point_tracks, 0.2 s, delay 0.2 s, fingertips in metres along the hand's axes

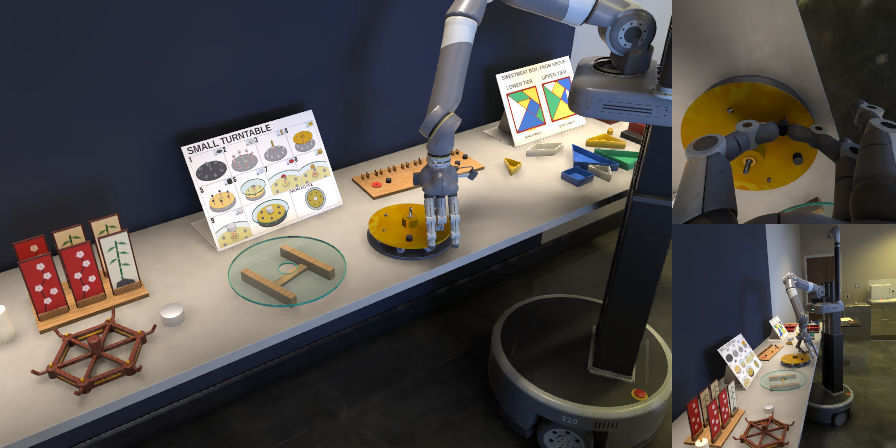R 269 -1 1693, 5 87 49, 5 49 -87, 10, tips 0 -19 158, 30 94 176, 0 15 160, -30 94 176. Base. Camera 972, -4 -85 -53
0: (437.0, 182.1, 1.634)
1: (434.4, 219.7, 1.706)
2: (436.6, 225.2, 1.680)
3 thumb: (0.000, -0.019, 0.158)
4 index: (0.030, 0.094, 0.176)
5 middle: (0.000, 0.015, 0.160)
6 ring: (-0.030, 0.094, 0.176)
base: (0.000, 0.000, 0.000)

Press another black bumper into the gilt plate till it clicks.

0: (437.4, 182.9, 1.634)
1: (434.9, 221.5, 1.702)
2: (436.2, 225.1, 1.685)
3 thumb: (0.000, -0.001, 0.146)
5 middle: (0.000, -0.014, 0.140)
6 ring: (-0.030, 0.095, 0.176)
